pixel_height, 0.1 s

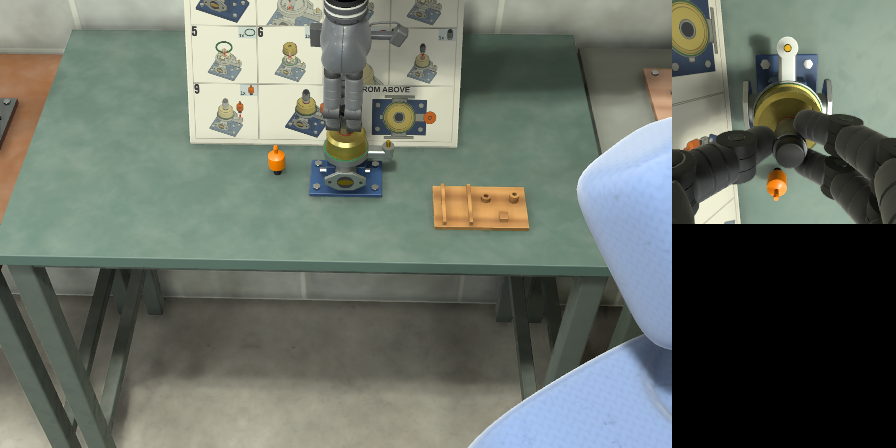R 3 927 1046, 0 100 0, -11 0 -99, 11, tips 0 -17 176, 15 16 178, -15 18 178. Base. Camera 1070, -1 75 66, 100 1 0

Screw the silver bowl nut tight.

R346110144500552500489t500512495i500491496m500492497 B500500500
